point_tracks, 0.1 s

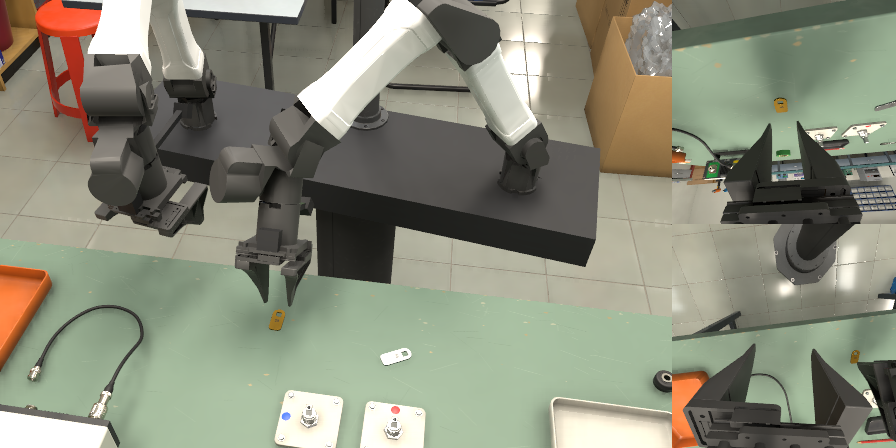R -241 -19 1000, 6 70 71, 93 22 -29, 75. L -84 106 962, -10 98 15, 98 12 -15, 34. Camera 792, 0 -72 -70
0: (156.9, 149.1, 0.915)
1: (150.1, 204.0, 1.014)
2: (204.0, 217.3, 0.987)
10: (285.0, 214.8, 0.944)
11: (295.5, 298.2, 0.958)
12: (259.9, 293.0, 0.966)

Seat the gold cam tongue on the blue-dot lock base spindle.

10: (283.6, 220.6, 0.950)
11: (294.6, 303.3, 0.965)
12: (259.2, 298.4, 0.973)
